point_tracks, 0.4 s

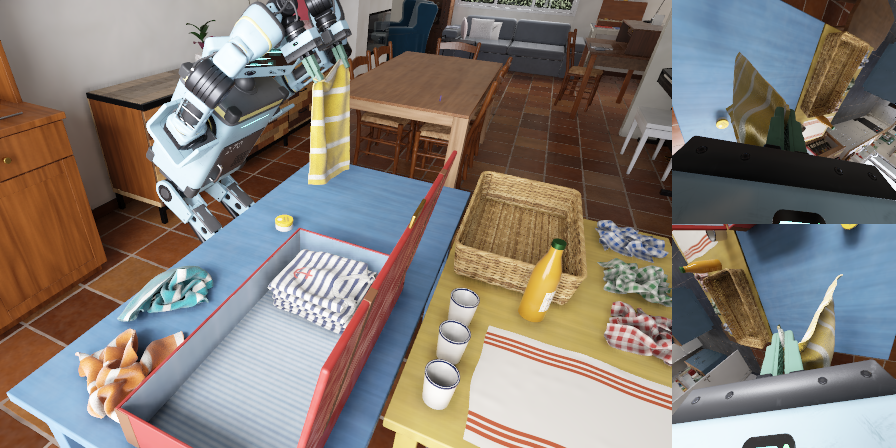R -53 -428 1217, 46 83 32, -78 21 59, 4. L 28 -520 1364, 41 88 22, 79 -23 -56, 3. Base. Camera 740, 4 -84 -54
0: (296.4, 36.6, 1.179)
1: (319.9, 74.7, 1.210)
2: (313.5, 78.2, 1.224)
10: (328.4, 28.0, 1.338)
11: (346.5, 62.5, 1.358)
12: (340.9, 65.7, 1.371)
base: (0.000, 0.000, 0.000)

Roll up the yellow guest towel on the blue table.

0: (296.2, 36.7, 1.179)
1: (319.1, 75.1, 1.210)
2: (314.0, 78.0, 1.222)
10: (328.2, 27.9, 1.338)
11: (346.1, 62.6, 1.359)
12: (341.2, 65.4, 1.370)
base: (0.002, 0.016, 0.000)
